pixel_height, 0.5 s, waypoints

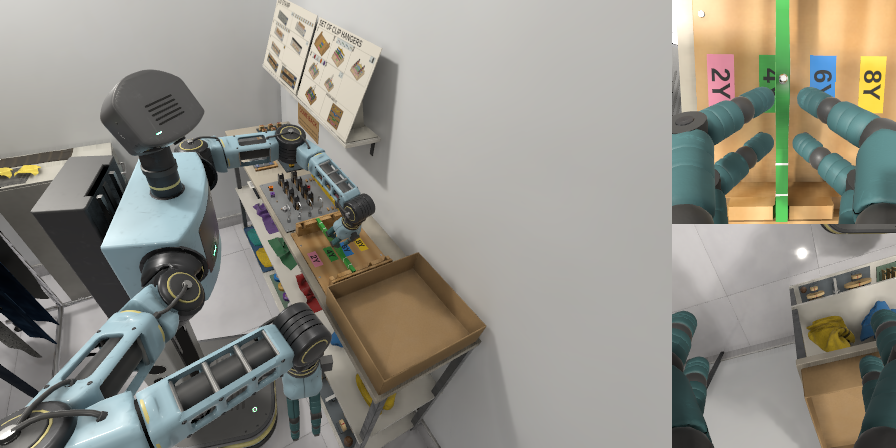R -20 660 243, 0 100 0, -20 0 98, 112, tips 19 -66 131, 19 66 131, -19 66 131, -19 -66 131. L 69 771 774, -17 92 36, 89 -2 46, 14, tips 19 16 130, 19 -14 130, -19 -15 130, -19 14 130. Base. Camera 874, 5 67 74, 100 -7 0

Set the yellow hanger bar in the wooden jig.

R300391214500500500500 L337215152504500492502t500500500i500498501m500499501r500502501 B500500500
